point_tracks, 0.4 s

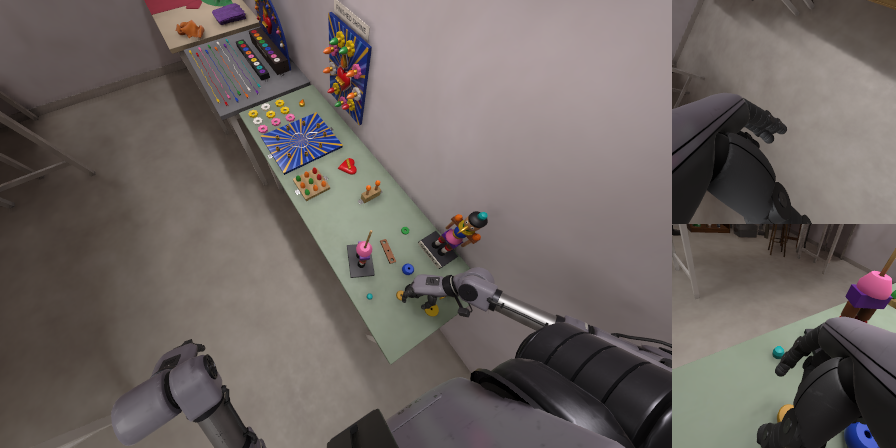R 273 272 780, -13 70 70, -91 -37 21, 33, tips 15 13 125, 23 79 126, 5 44 74, -11 40 66, -27 38 60. L -345 371 558, -8 76 64, 42 61 -67, 96, tips 15 12 123, 26 -105 124, 5 -106 125, -16 -106 122, -40 -102 103. Base. Head -28 66. Camera 935, 0 -41 -91
0: (427.8, 283.3, 0.696)
1: (420.9, 304.4, 0.774)
2: (406.1, 297.7, 0.785)
3: (0.015, 0.013, 0.125)
4: (0.023, 0.079, 0.126)
5: (0.005, 0.044, 0.074)
6: (-0.011, 0.040, 0.066)
7: (-0.027, 0.038, 0.060)
10: (179.2, 353.2, 0.481)
11: (197.0, 398.2, 0.519)
12: (196.5, 348.9, 0.597)
13: (0.015, 0.012, 0.123)
14: (0.026, -0.105, 0.124)
15: (0.005, -0.106, 0.125)
16: (-0.016, -0.106, 0.122)
17: (-0.040, -0.102, 0.103)
base: (0.000, 0.000, 0.000)
head: (-0.487, 1.150)

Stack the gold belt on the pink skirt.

0: (426.5, 281.9, 0.729)
1: (415.9, 301.7, 0.810)
2: (403.6, 291.7, 0.826)
3: (0.015, 0.014, 0.125)
4: (0.024, 0.079, 0.126)
10: (179.0, 353.2, 0.481)
11: (196.9, 398.3, 0.519)
12: (196.4, 348.9, 0.597)
